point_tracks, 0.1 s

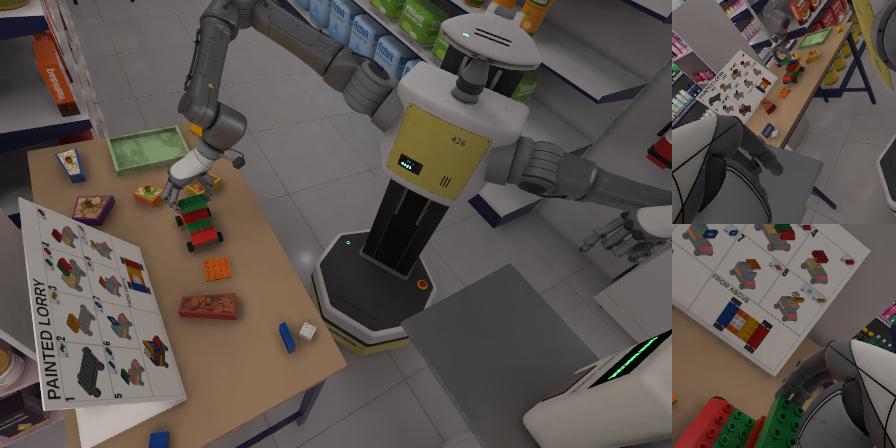R -369 -57 935, -16 62 77, -85 31 -43, 57, tips 13 15 134, 26 88 135, 7 89 135, -11 47 60. L 534 51 703, -16 62 77, 98 16 7, 55, tips 11 -2 134, 16 -100 136, 7 -47 80, -11 -44 71. Base. Camera 867, 16 -61 -77
0: (185.1, 166.5, 0.843)
1: (207.4, 196.7, 0.951)
2: (176.9, 205.1, 0.918)
3: (0.013, 0.015, 0.134)
4: (0.026, 0.088, 0.135)
5: (0.007, 0.089, 0.135)
6: (-0.011, 0.047, 0.060)
10: (662.6, 209.6, 0.610)
11: (627.7, 252.4, 0.705)
12: (591.7, 246.3, 0.700)
13: (0.011, -0.002, 0.134)
14: (0.016, -0.100, 0.136)
15: (0.007, -0.047, 0.080)
16: (-0.011, -0.044, 0.071)
base: (0.000, 0.000, 0.000)

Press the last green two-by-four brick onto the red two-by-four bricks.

0: (185.2, 167.2, 0.845)
1: (204.5, 198.3, 0.950)
2: (179.9, 205.1, 0.923)
3: (0.016, 0.052, 0.125)
4: (0.024, 0.068, 0.132)
5: (0.006, 0.070, 0.130)
10: (662.7, 210.1, 0.610)
11: (627.7, 252.8, 0.705)
12: (591.8, 246.7, 0.700)
13: (0.010, -0.003, 0.134)
16: (-0.011, -0.044, 0.070)
